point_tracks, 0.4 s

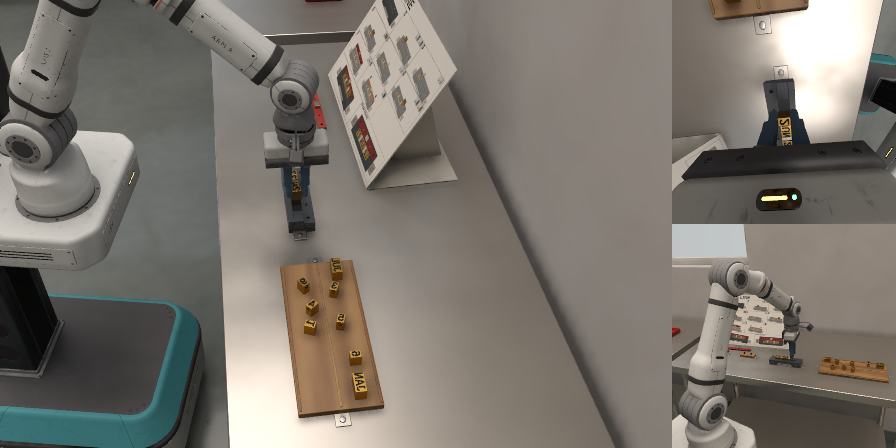R -73 -64 1330, -2 72 70, -99 8 -12, 17. Base. Camera 955, 3 -72 -70
0: (294.8, 136.6, 1.246)
1: (305.6, 187.7, 1.332)
2: (285.7, 189.2, 1.328)
base: (0.000, 0.000, 0.000)

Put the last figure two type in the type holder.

0: (295.1, 142.8, 1.256)
1: (301.4, 193.5, 1.341)
2: (290.7, 194.4, 1.338)
